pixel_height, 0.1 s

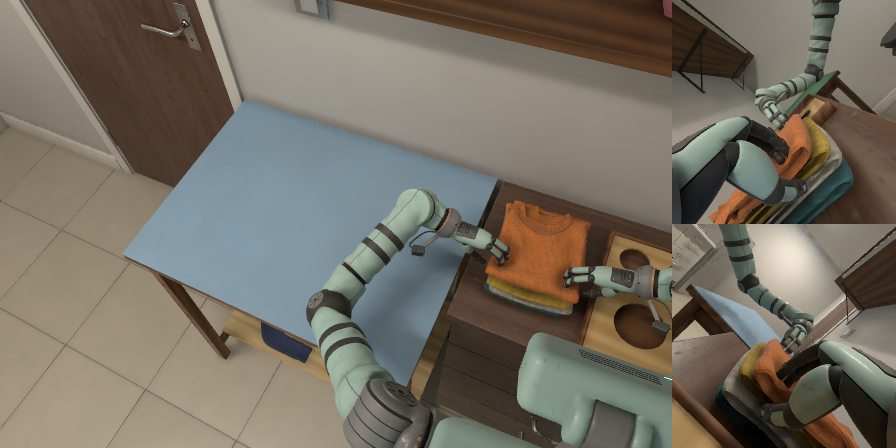R 396 1054 504, -46 87 21, -79 -50 35, 30, tips 13 18 104, 18 61 106, 4 61 106. L 233 1052 577, 46 87 -19, -79 50 35, 29, tips 13 -19 104, 18 -61 105, 4 -61 105. Base. Camera 1125, -8 83 55, 100 10 0

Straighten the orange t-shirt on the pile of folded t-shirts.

R576287072500500500491t500505500i500493499m500494499 L491260075499500500492t500496500i500505500m500504500 B500500500
